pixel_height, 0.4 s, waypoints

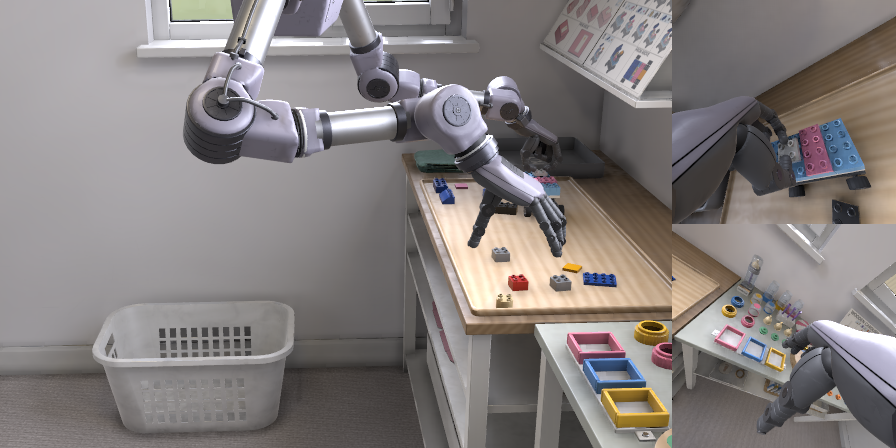R 259 477 1245, 0 100 0, 99 0 -13, 96, tips 15 -12 123, 26 105 124, 5 106 125, -16 106 122, -40 102 103. L 498 634 2134, -1 100 -2, -96 -1 -30, 8, tips 15 -28 109, 22 -58 110, 5 -45 63, -12 -43 55, -28 -40 51. Base. Camera 732, 0 34 94, 100 1 0

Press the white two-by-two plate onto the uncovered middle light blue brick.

R513241254 L539172094499500501492t502493498i500506497m500500500r500500500l500500500 B500500500
